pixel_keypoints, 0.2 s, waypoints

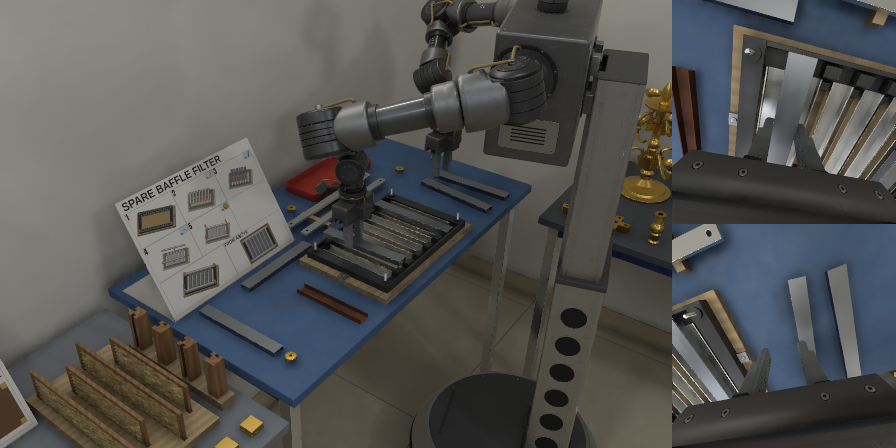R 301 -157 2084, 1 84 54, 70 -39 60, 38. L 45 40 1834, 4 85 52, 62 -43 66, 29. Base. Camera 1949, -1 -84 -54

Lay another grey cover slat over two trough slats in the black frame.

R612367518603427518615417517 L516466502519525497514530508 B500500500
